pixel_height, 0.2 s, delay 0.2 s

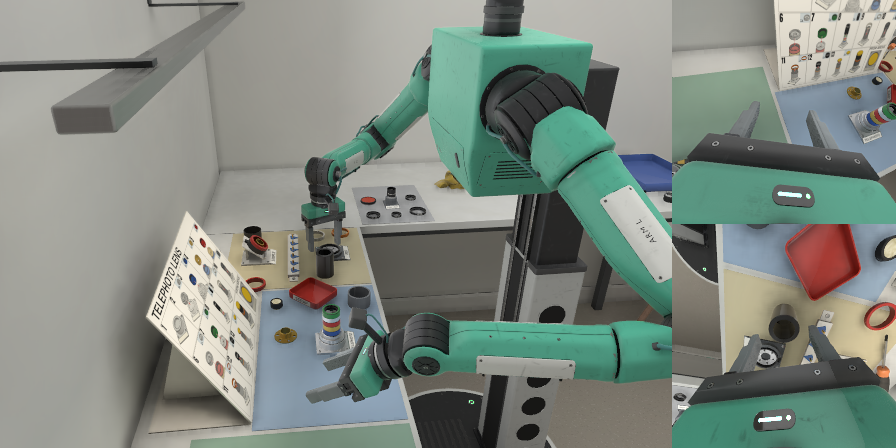R -41 677 1251, 0 100 0, -88 0 -48, 71. L -30 627 671, -77 58 27, 33 0 94, 70. Base. Camera 776, -1 44 90, 100 1 0

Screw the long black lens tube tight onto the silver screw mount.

R323245091 L322378149 B500500500
